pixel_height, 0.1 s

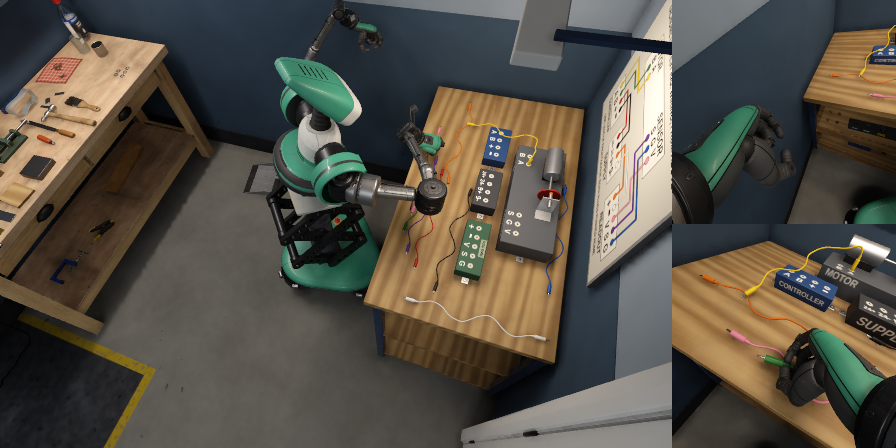R 246 1337 1116, 5 93 37, 98 3 -20, 0, tips 18 42 106, 18 63 107, 7 44 67, -9 40 60, -21 40 54. L 27 1130 1485, 12 94 -32, -91 -3 -41, 9, tips 17 -30 106, 18 -64 108, 6 -43 74, -10 -40 66, -22 -39 60. Base. Camera 1347, -10 86 50, 99 11 0

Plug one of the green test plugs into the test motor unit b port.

R430141038500500500500t501506496i501494498m500500498r500501498l500501499 L371051218500500500501t500500500i500500500m500500501r500500500l501500500 B500500500
